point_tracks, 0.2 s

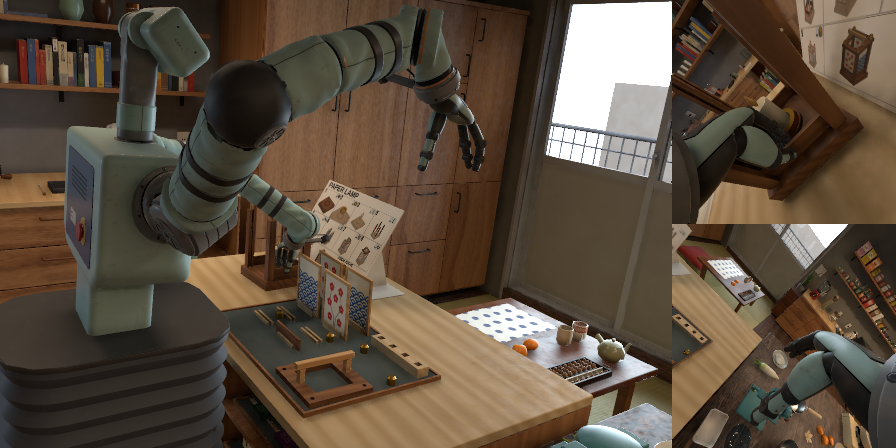R 170 -91 904, -8 96 27, 85 -8 53, 81, tips 13 -10 103, 18 89 104, 3 89 105. L -149 134 1763, -11 94 33, 55 33 -76, 1, tips 13 -35 104, 18 -48 104, 4 -48 103. Base. Camera 664, 8 -96 -27
0: (457.8, 82.1, 0.871)
1: (421.5, 163.7, 0.877)
2: (471.0, 162.1, 0.930)
3: (0.013, -0.010, 0.103)
4: (0.018, 0.089, 0.104)
5: (0.003, 0.089, 0.105)
10: (287.8, 230.3, 1.723)
11: (286.3, 269.5, 1.755)
12: (282.9, 266.8, 1.771)
13: (0.013, -0.035, 0.104)
14: (0.018, -0.048, 0.104)
15: (0.004, -0.048, 0.103)
base: (0.000, 0.000, 0.000)

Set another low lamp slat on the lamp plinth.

0: (457.9, 82.1, 0.872)
1: (421.5, 163.6, 0.877)
2: (470.9, 162.2, 0.931)
10: (287.9, 229.9, 1.722)
11: (286.4, 269.0, 1.755)
12: (283.1, 266.4, 1.770)
13: (0.013, -0.036, 0.104)
14: (0.018, -0.047, 0.104)
15: (0.004, -0.047, 0.103)
